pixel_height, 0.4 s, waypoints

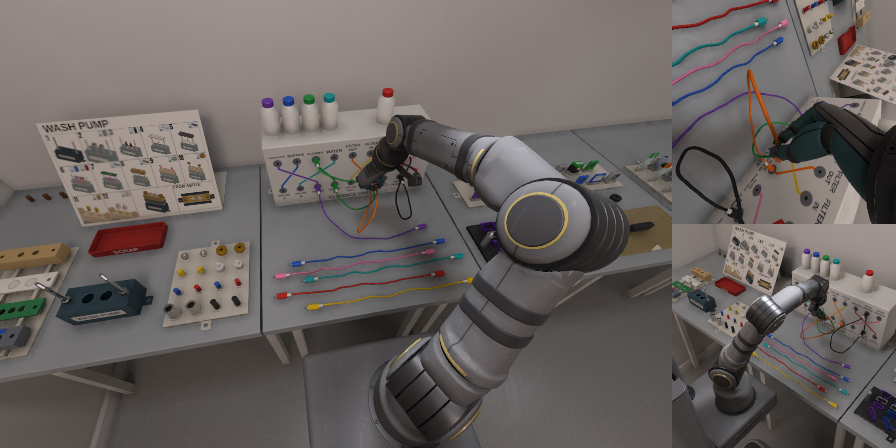R 104 503 534, 34 83 43, -92 39 -2, 0, tips 12 31 105, 15 45 106, 6 37 55. Base. Head -10 51. Camera 675, 0 78 63, 100 0 0

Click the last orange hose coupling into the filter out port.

R360167182521454493500t501511497i501489496m500500500 B500500500
